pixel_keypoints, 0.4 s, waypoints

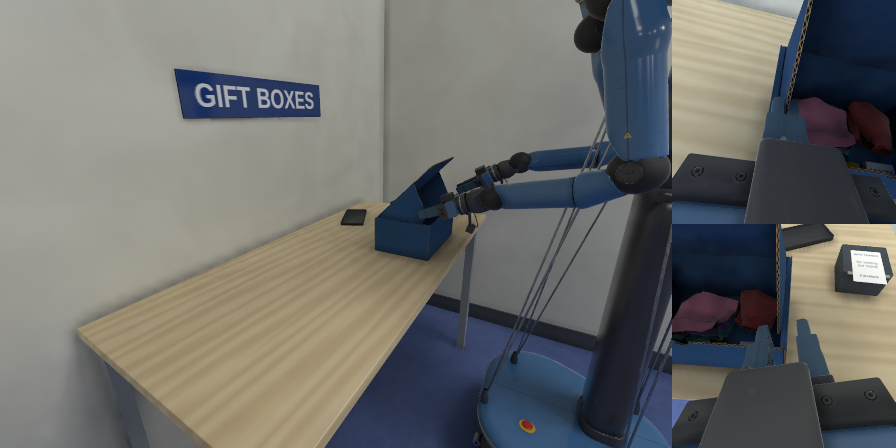R 499 -142 1252, -74 35 57, 40 -44 80, 27. L 295 -34 1061, -77 20 61, 55 -29 78, 2. Base. Camera 471, -4 -95 -31

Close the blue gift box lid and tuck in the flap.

R654410510626441501624431508 L620471500587482504584486496 B500500500
